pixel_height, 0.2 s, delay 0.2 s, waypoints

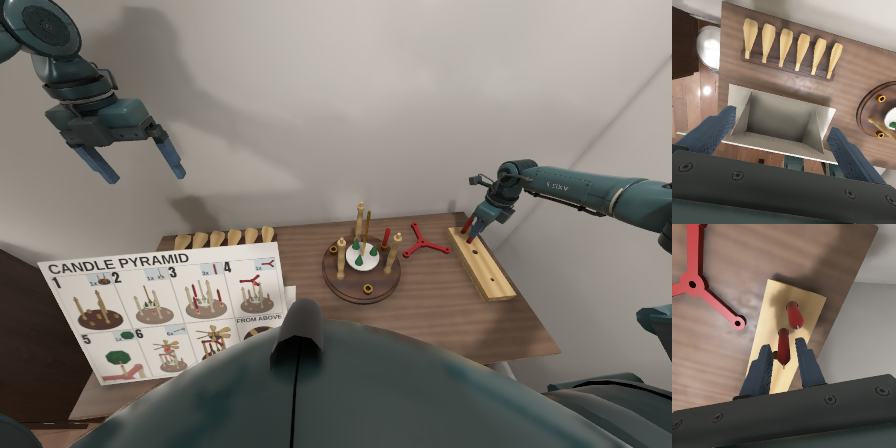R 430 522 442, 1 100 -1, 81 0 58, 28. L -356 247 349, 0 100 -1, 99 0 12, 110. Base. Head -7 48. Camera 606, 0 74 67, 100 0 0

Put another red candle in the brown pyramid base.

R476230084502499500481 L144172359501500500500 B500500500 E498499
